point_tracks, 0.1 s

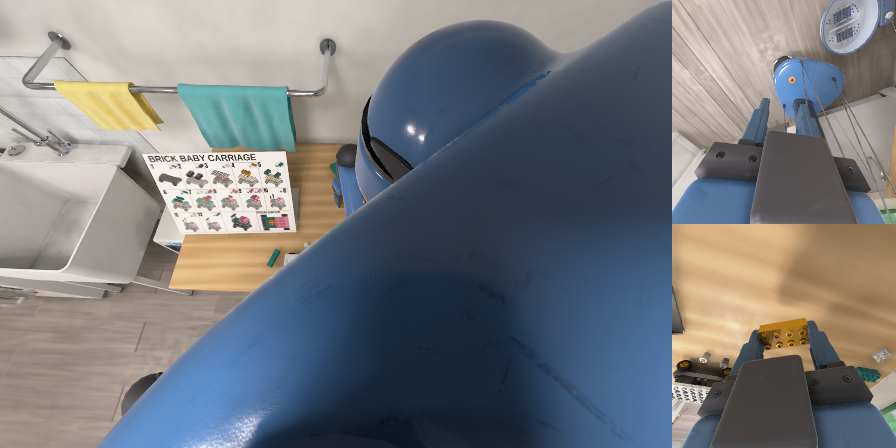R 41 -88 855, 1 40 91, 89 -42 17, 63. L -328 398 627, 0 41 91, 60 -73 33, 40. Base. Head -53 66. Camera 825, 0 -41 -91
0: (347.8, 178.8, 0.745)
1: (336.2, 202.8, 0.848)
2: (356.8, 193.6, 0.862)
10: (182.3, 385.3, 0.517)
11: (217.7, 365.1, 0.637)
12: (199.9, 386.9, 0.617)
base: (0.000, 0.000, 0.000)
head: (-0.930, 1.150)

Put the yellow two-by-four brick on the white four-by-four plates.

0: (330.9, 185.9, 0.729)
1: (321.8, 208.1, 0.833)
2: (341.2, 201.4, 0.844)
10: (182.3, 385.4, 0.517)
11: (217.7, 365.1, 0.637)
12: (199.9, 386.9, 0.617)
base: (0.000, 0.000, 0.001)
